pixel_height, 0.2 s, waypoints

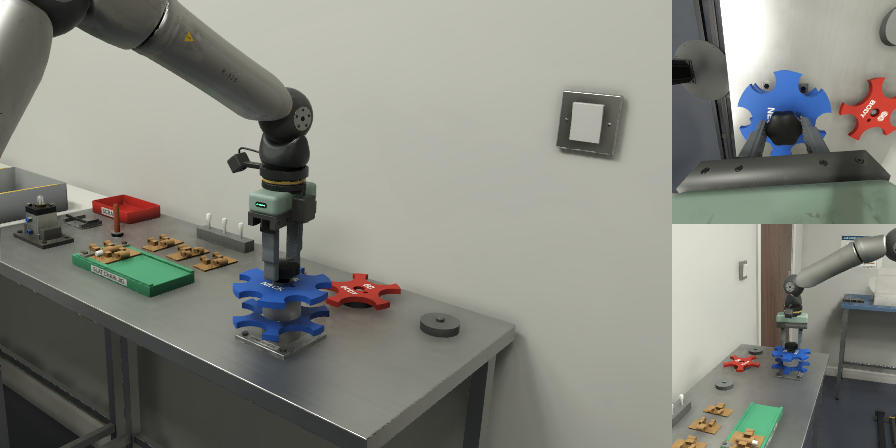R -65 347 933, 0 100 0, 49 0 87, 48. Base. Camera 465, 1 29 96, 100 -4 0

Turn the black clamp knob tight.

R282266117500552500490 B500500500
